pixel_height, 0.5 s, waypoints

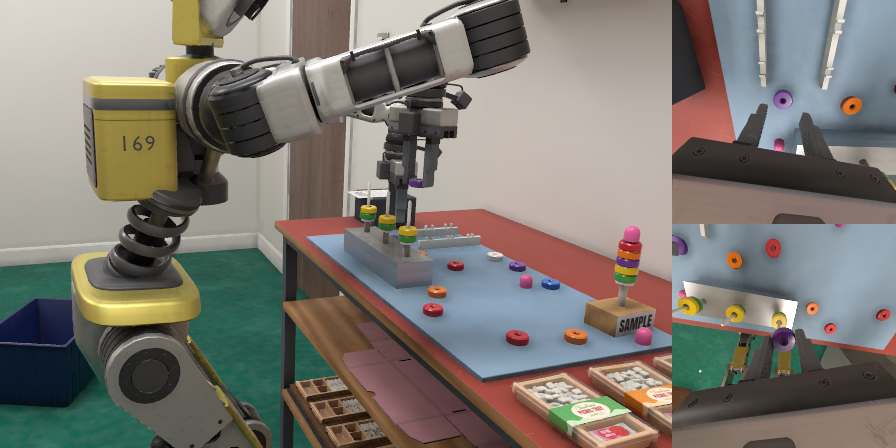R 148 191 1084, 0 100 -1, 70 0 -71, 31. L 140 314 1335, 0 100 -1, 19 -1 -98, 44. Base. Camera 386, 1 25 97, 100 -4 0

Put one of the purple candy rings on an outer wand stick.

R412172202500497500494 L395218061501498500500 B500500500
